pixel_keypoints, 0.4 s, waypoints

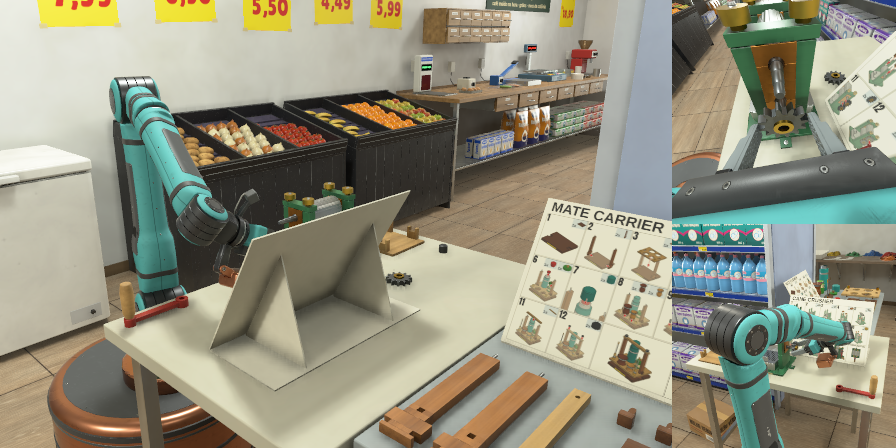R -131 52 1353, 64 27 72, 73 8 -68, 65. Base. Camera 1401, 0 -95 -31

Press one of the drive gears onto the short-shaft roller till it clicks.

R404512501433529498454534503 B500500500
